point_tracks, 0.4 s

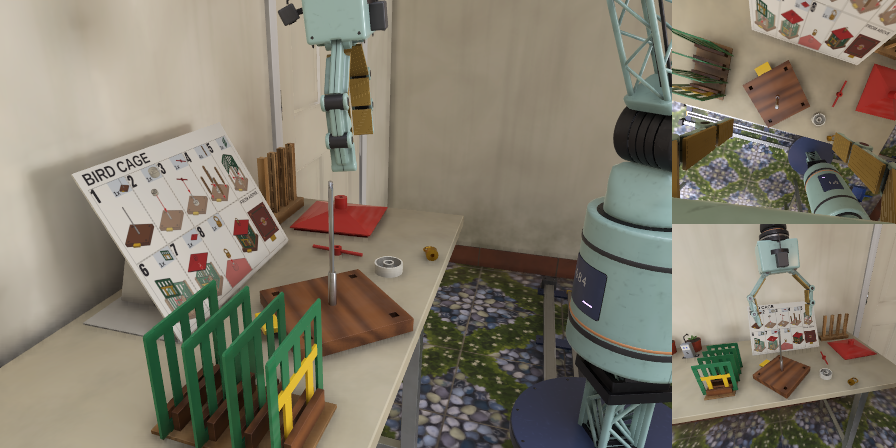R 29 -111 797, 11 91 40, 19 -42 89, 176. Base. Camera 475, -1 -93 -37
0: (346.2, 68.8, 0.748)
1: (343.2, 171.3, 0.710)
2: (363.4, 132.8, 0.884)
base: (0.000, 0.000, 0.000)

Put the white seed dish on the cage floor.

0: (361.6, 116.8, 0.814)
1: (387.1, 203.0, 0.806)
2: (374.8, 168.2, 0.933)
